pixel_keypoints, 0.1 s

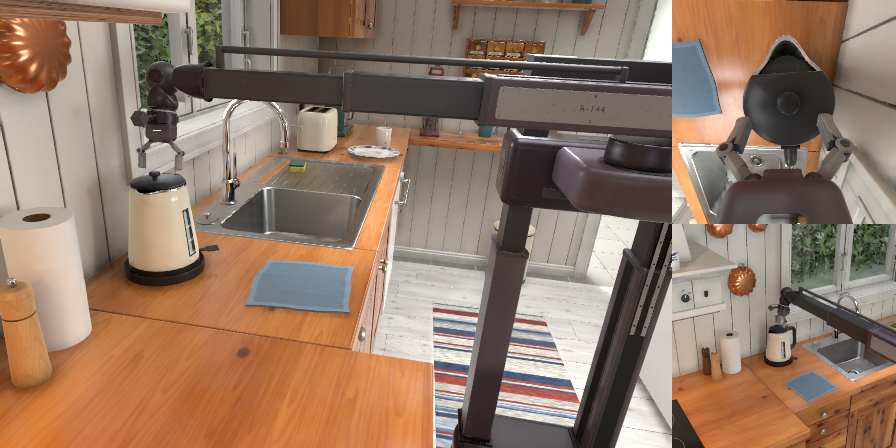R -388 -121 1076, -7 99 10, -99 -8 8, 70. Camera 540, 5 -93 -36

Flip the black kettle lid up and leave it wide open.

R322336491336420493306418488
